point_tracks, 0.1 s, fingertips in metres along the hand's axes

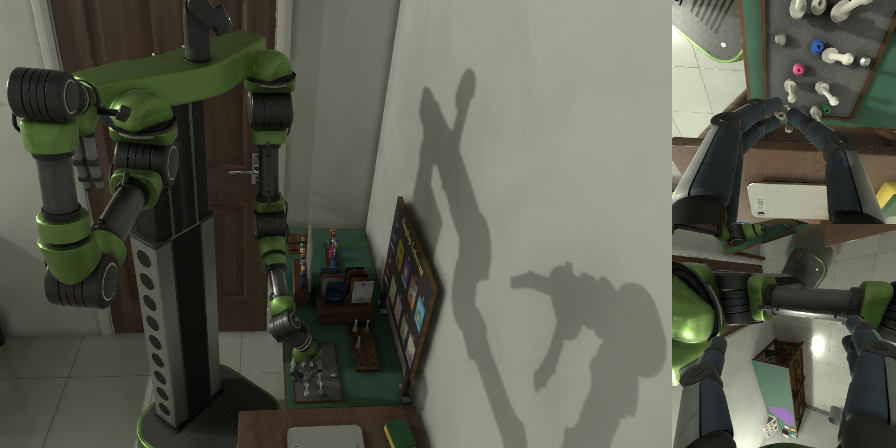R -439 -136 1008, -7 50 86, 4 87 -50, 126, tips 0 -75 146, 12 74 147, -12 74 147. L -98 485 1710, -9 83 54, 99 3 12, 5, tips 0 12 146, 12 -10 147, -12 -11 146. Base. Camera 2165, 9 -82 -56
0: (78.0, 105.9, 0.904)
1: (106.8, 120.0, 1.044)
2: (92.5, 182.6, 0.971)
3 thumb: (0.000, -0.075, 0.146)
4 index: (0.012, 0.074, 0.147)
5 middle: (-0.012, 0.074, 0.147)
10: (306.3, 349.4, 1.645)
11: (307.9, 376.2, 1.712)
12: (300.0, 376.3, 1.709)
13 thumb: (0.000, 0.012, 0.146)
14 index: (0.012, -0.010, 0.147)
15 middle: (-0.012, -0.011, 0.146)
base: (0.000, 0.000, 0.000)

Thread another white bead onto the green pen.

0: (78.0, 106.0, 0.904)
1: (106.8, 120.1, 1.044)
2: (92.6, 182.7, 0.971)
10: (309.1, 333.6, 1.627)
11: (309.5, 359.2, 1.700)
12: (303.2, 359.4, 1.697)
13 thumb: (0.000, 0.009, 0.145)
14 index: (0.012, -0.009, 0.147)
15 middle: (-0.012, -0.009, 0.146)
